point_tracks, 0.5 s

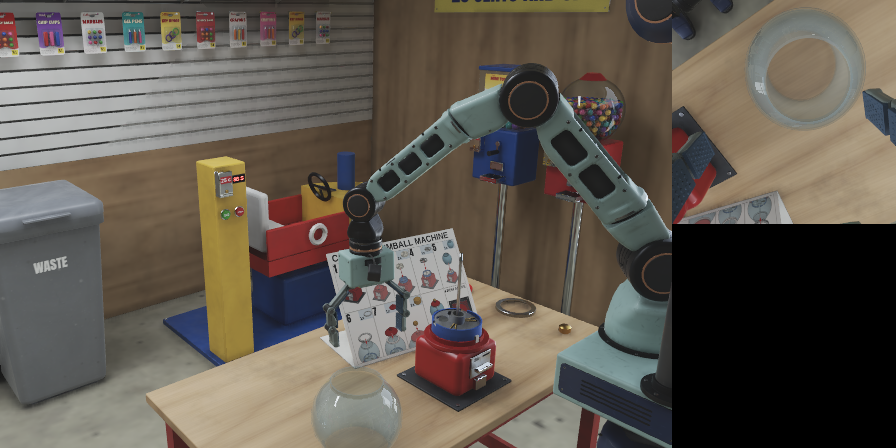R 65 226 1296, 4 96 28, -92 15 -37, 136. Base. Camera 1604, 0 -95 -31
0: (365.8, 279.6, 1.263)
1: (401.4, 327.3, 1.325)
2: (331.8, 343.8, 1.267)
base: (0.000, 0.000, 0.000)

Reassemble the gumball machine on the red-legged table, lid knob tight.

0: (356.2, 292.8, 1.240)
1: (389.1, 339.6, 1.311)
2: (320.3, 357.6, 1.242)
